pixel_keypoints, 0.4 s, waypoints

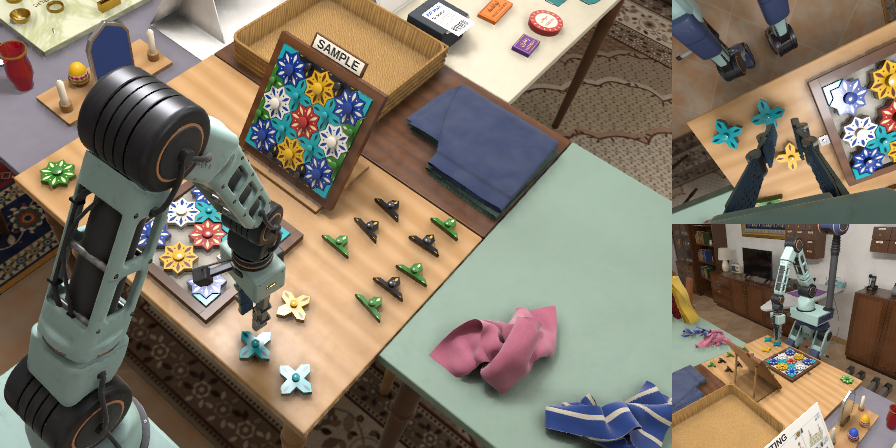R -145 153 1209, -10 59 80, -64 -65 40, 28. Base. Camera 1142, 9 -60 -80

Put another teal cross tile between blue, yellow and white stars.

R419603491427672491411642491 B500500500
